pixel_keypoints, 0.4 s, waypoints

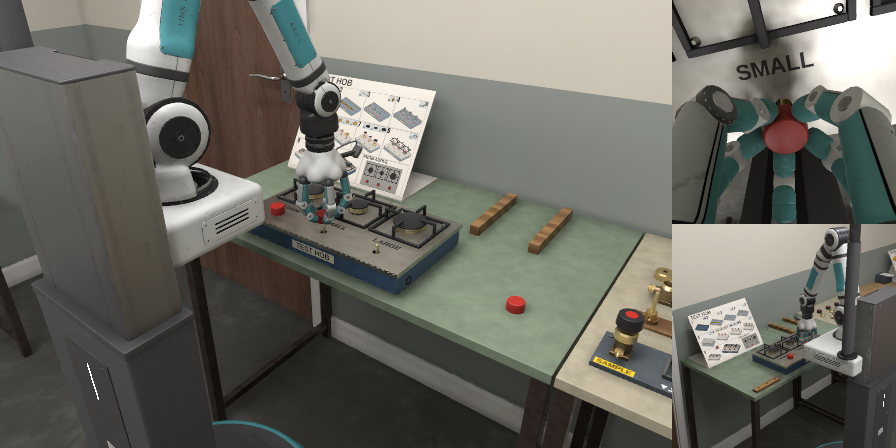R -28 -23 1169, 3 88 47, -27 46 -85, 28, tips 0 -21 146, 22 -7 146, 13 19 146, -13 18 146, -20 -6 146. Base. Camera 632, -3 -88 -47

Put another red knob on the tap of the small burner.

R484417507488488501484498512t500514492i480508489m485481487r514484488l521507487 B500500500
